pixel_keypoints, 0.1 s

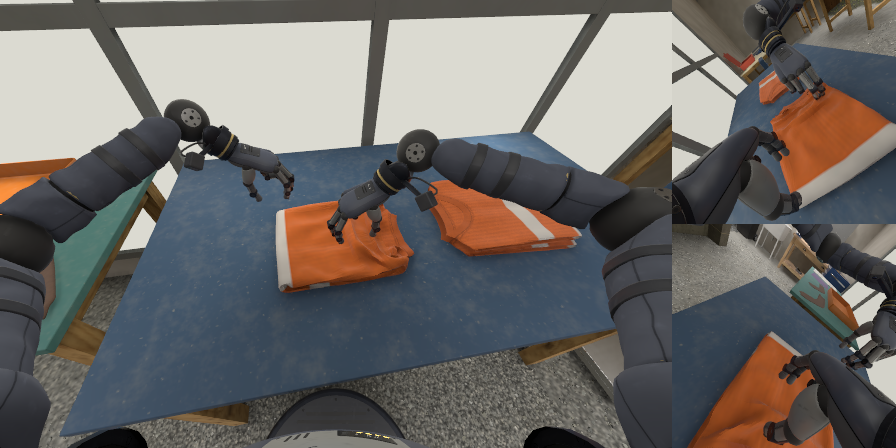R 45 24 546, 0 67 74, -99 12 -10, 61, tips 15 6 125, 24 82 126, 6 82 125, -10 40 66, -21 39 60. L -157 -72 587, 7 65 75, -98 18 -7, 52, tips 15 -13 124, 23 -80 125, 6 -80 126, -10 -40 66, -21 -39 60. Base. Head 0 48. Camera 1326, 0 -67 -74

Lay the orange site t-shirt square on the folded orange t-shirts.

R501462482516517484487523488t501513499i499491499m500492498r500500498l500500498 L421393515424460514450453511t500500500i500499500m500500500r500500499l500500500 B500500500
